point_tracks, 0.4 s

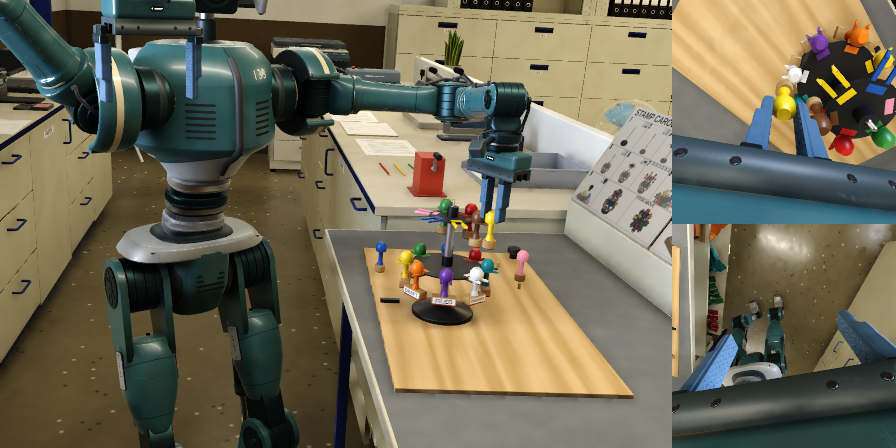R -247 -178 994, -5 95 30, -80 14 -58, 110. L 288 -19 1369, -5 95 30, -59 -27 76, 23. Base. Camera 621, 5 -95 -30
0: (148.0, -4.3, 0.958)
1: (194.2, 88.0, 1.032)
2: (102.0, 91.3, 0.956)
10: (499.5, 148.4, 1.333)
11: (483.1, 209.6, 1.386)
12: (500.9, 215.8, 1.353)
base: (0.000, 0.000, 0.000)

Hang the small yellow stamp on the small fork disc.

0: (147.9, -4.4, 0.959)
1: (194.2, 88.0, 1.033)
2: (102.0, 91.3, 0.957)
10: (473.0, 149.2, 1.321)
11: (461.8, 212.5, 1.365)
12: (469.9, 215.5, 1.349)
